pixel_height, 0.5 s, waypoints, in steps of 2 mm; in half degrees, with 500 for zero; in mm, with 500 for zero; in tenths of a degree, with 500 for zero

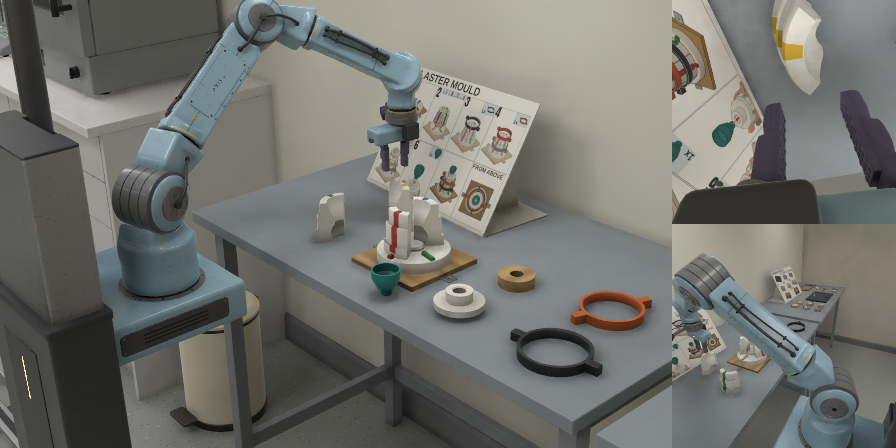R 117 728 1963, 0 100 0, -85 0 -52, 38. Base. Camera 1714, -2 41 91, 100 4 0

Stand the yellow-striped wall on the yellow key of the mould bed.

R407179474500501500500 B500500500
